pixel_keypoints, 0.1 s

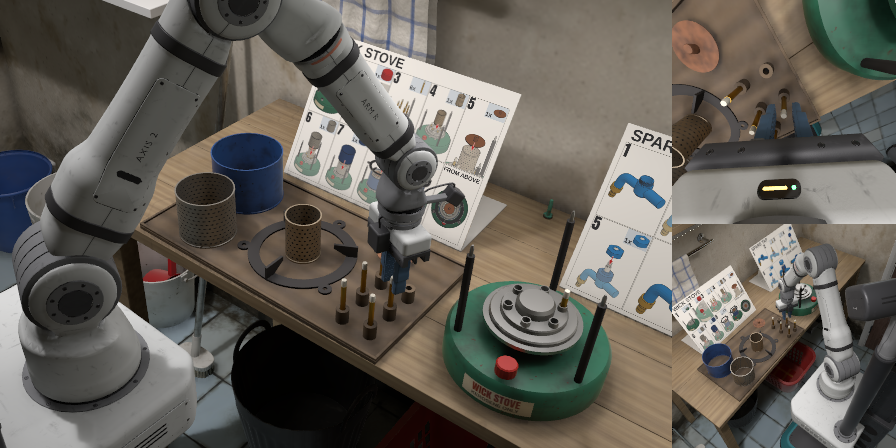R 91 88 1219, -3 80 60, 44 55 -71, 23. Base. Camera 884, 4 -80 -60

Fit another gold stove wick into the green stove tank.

R563490500553575493559587507 B500500500
